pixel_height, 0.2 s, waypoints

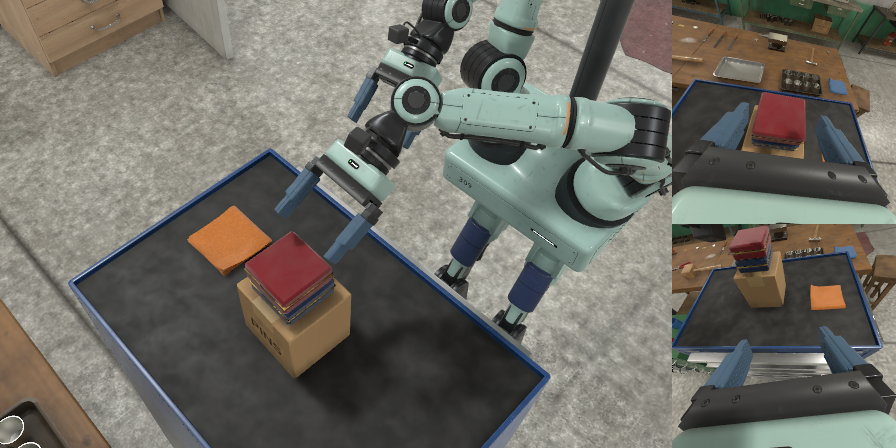R 75 768 776, -49 58 -66, -80 0 60, 94. L -36 713 520, -64 51 -58, -67 0 74, 94. Camera 956, 0 80 60, 100 0 0

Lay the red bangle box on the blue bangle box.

R380126188 L341192269500500500500
